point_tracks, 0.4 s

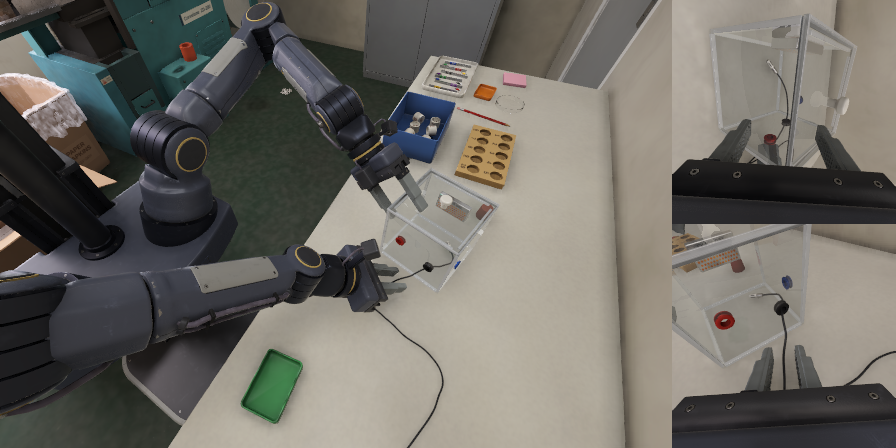R 115 108 607, 78 15 61, 31 76 -58, 26. L 136 -31 612, 58 80 17, 45 -13 -88, 78. Camera 596, -1 -61 -79
0: (347.7, 275.9, 0.534)
1: (389.5, 268.8, 0.620)
2: (399.3, 288.9, 0.594)
10: (370.1, 156.3, 0.591)
11: (421.5, 202.6, 0.569)
12: (389.0, 211.5, 0.656)

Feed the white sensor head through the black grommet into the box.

0: (347.5, 278.0, 0.542)
1: (389.0, 270.9, 0.628)
2: (398.5, 290.9, 0.601)
10: (370.7, 158.0, 0.594)
11: (420.7, 204.8, 0.574)
12: (389.3, 212.6, 0.658)
